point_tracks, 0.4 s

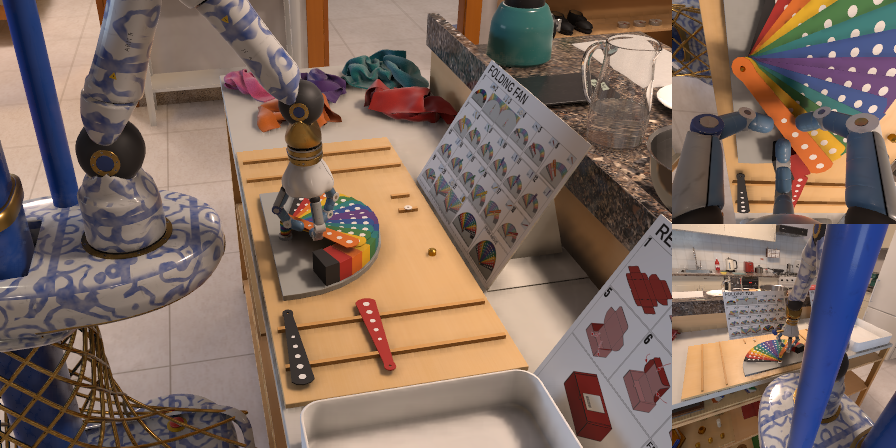R -44 12 1333, 5 83 55, 98 7 -19, 26, tips 0 -21 132, 20 11 133, -17 9 132. Base. Camera 1573, -2 -85 -52
0: (306.0, 172.2, 1.266)
1: (298.4, 228.8, 1.337)
2: (323.1, 230.6, 1.328)
3: (0.000, -0.021, 0.132)
4: (0.020, 0.011, 0.133)
5: (-0.017, 0.009, 0.132)
base: (0.000, 0.000, 0.000)

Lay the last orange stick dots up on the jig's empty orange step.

0: (306.1, 174.7, 1.269)
1: (302.4, 231.3, 1.338)
2: (319.3, 232.5, 1.332)
3: (0.000, -0.020, 0.131)
4: (0.015, 0.009, 0.130)
5: (-0.014, 0.008, 0.130)
